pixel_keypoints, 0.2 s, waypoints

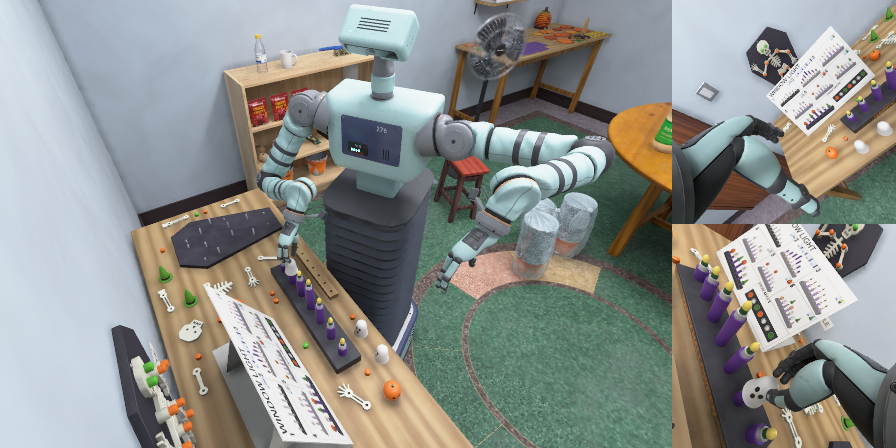R -141 99 1144, 1 76 65, -52 56 -64, 16, tips 13 25 105, 20 53 106, 5 54 105. L 252 104 775, 2 76 65, 80 -40 45, 81, tips 13 10 103, 18 -89 104, 3 -90 105. Base. Camera 957, -2 -76 -65

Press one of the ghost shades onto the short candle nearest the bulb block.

R450503500456543496451550504t500502500i500497500m500497500 L632509500 B500500500
